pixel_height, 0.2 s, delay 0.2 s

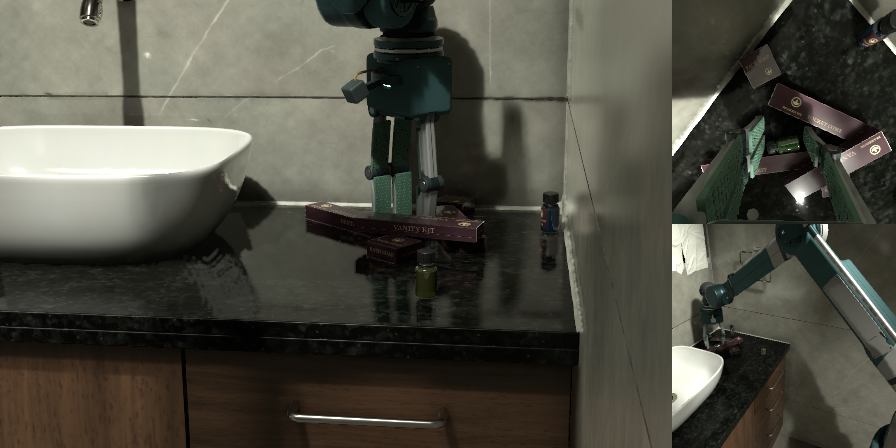R 90 375 1450, 0 100 0, 52 0 -85, 66. Camera 400, 0 26 97, 100 2 0

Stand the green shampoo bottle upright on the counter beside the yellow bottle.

R407211025500500500477
